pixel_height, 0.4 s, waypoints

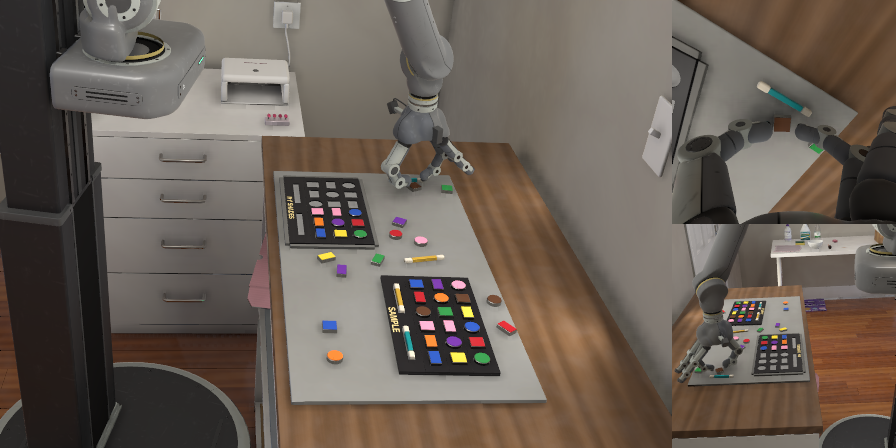R 240 873 1649, 5 100 4, 84 -6 54, 27, tips 0 -26 158, 30 125 157, 0 24 160, -30 122 159. Base. Camera 899, 4 52 86, 100 -8 0

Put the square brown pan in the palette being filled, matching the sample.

R414183018500501500489t500506500i500500500m500494500r500502498 B500500500
